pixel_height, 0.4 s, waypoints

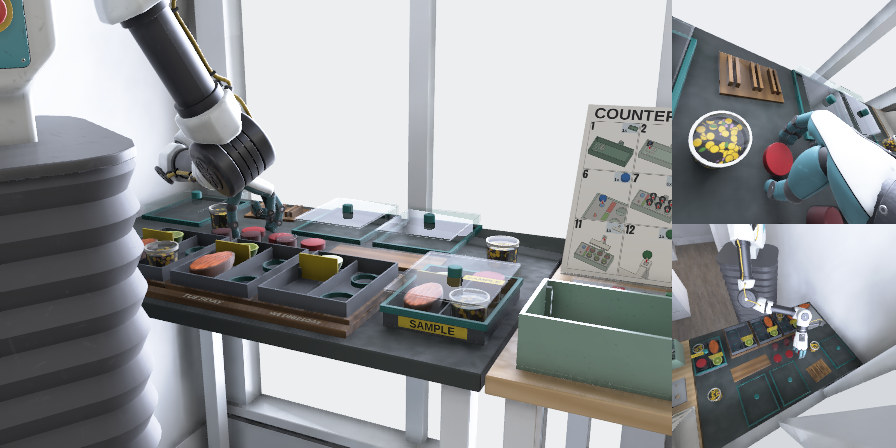R -172 425 1410, 0 100 0, 84 0 54, 61, tips 15 9 124, 24 84 126, 6 85 125, -10 40 66, -21 40 59. Base. Camera 439, -1 28 96, 100 2 0

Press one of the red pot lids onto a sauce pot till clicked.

R253228013500500500473t500514500i500485500m500486500r500500500l500500500 B500500500
